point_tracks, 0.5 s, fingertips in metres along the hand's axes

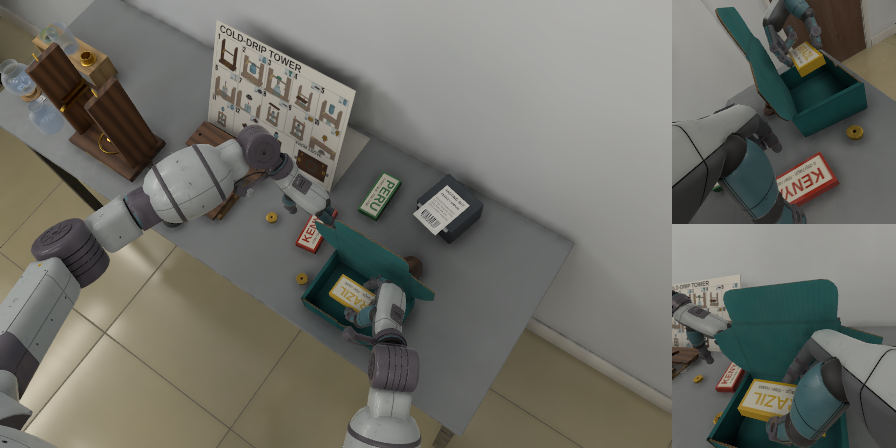R 55 164 1388, -46 0 89, 57 -77 30, 33, tips 22 21 153, 22 92 155, 9 56 79. L -58 -16 1541, 9 41 91, -89 -38 25, 61, tips 21 -3 153, 21 -113 155, 8 -54 93. Base. Camera 1461, -9 -41 -91
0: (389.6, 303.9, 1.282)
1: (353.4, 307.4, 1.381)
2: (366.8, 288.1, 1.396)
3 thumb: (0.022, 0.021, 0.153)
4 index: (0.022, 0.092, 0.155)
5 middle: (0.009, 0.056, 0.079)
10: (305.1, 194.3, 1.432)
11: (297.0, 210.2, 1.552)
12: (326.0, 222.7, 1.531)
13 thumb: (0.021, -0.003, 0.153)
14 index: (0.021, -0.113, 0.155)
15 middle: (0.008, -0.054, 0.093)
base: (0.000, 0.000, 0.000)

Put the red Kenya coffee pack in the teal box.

0: (388.9, 304.2, 1.295)
1: (355.1, 304.8, 1.396)
2: (364.5, 291.2, 1.407)
3 thumb: (0.023, 0.031, 0.152)
4 index: (0.023, 0.082, 0.153)
10: (306.1, 197.3, 1.445)
11: (298.7, 213.1, 1.564)
12: (326.0, 224.9, 1.545)
13 thumb: (0.021, -0.007, 0.153)
14 index: (0.021, -0.110, 0.155)
